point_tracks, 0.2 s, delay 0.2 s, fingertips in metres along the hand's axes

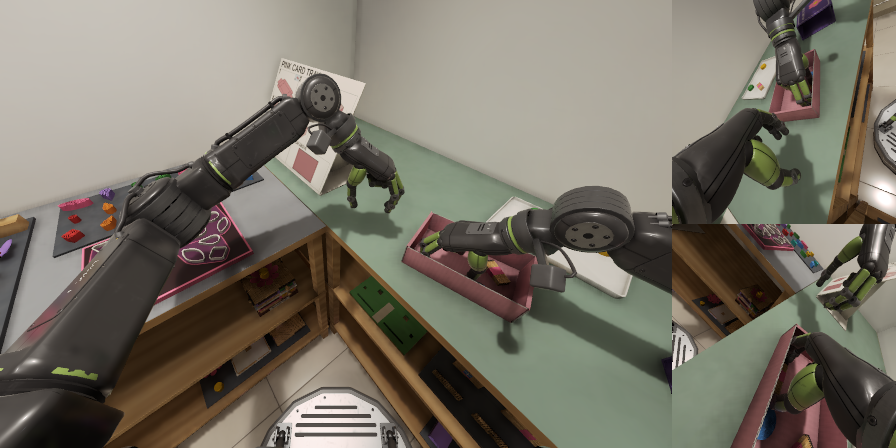R 221 93 453, 0 70 71, -79 -44 43, 61, tips 15 10 125, 24 86 126, 7 85 126, -10 41 57, -22 41 51. L 75 -43 479, 2 72 69, -99 -7 11, 56, tips 15 -11 125, 24 -82 125, 7 -83 125, -10 -40 66, -22 -39 60. Base. Head 0 45. Camera 1204, 0 -71 -71
0: (469.6, 228.3, 0.368)
1: (465.0, 279.8, 0.436)
2: (425.1, 258.7, 0.471)
3 thumb: (0.015, 0.010, 0.125)
4 index: (0.024, 0.086, 0.126)
5 middle: (0.007, 0.085, 0.126)
6 ring: (-0.010, 0.041, 0.057)
7 little: (-0.022, 0.041, 0.051)
10: (376.2, 149.5, 0.396)
11: (352.3, 201.7, 0.483)
12: (388.2, 204.0, 0.475)
13 thumb: (0.015, -0.011, 0.125)
14 index: (0.024, -0.082, 0.125)
15 middle: (0.007, -0.083, 0.125)
16 ring: (-0.010, -0.040, 0.066)
17 little: (-0.022, -0.039, 0.060)
base: (0.000, 0.000, 0.000)
head: (0.000, 0.784)

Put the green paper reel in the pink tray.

0: (479.0, 213.9, 0.347)
1: (472.5, 270.3, 0.415)
2: (430.3, 249.0, 0.450)
3 thumb: (0.015, 0.009, 0.125)
4 index: (0.024, 0.085, 0.126)
5 middle: (0.007, 0.086, 0.126)
6 ring: (-0.010, 0.041, 0.066)
7 little: (-0.021, 0.039, 0.060)
10: (376.3, 149.5, 0.395)
11: (352.4, 201.7, 0.482)
12: (388.3, 204.0, 0.474)
14 index: (0.024, -0.083, 0.125)
15 middle: (0.007, -0.082, 0.125)
16 ring: (-0.010, -0.041, 0.066)
17 little: (-0.021, -0.039, 0.059)
